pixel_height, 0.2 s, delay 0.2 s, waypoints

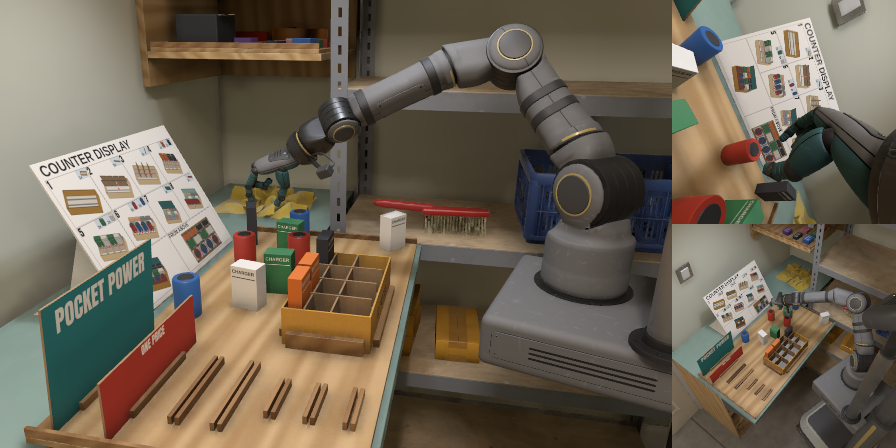R -136 303 1049, -20 93 31, -98 -19 -6, 23, tips 12 15 105, 13 64 106, 5 37 62. Base. Camera 461, 0 32 95, 100 -1 0

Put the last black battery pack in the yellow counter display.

R252190139507486513501t500500500m500500501 B500499500
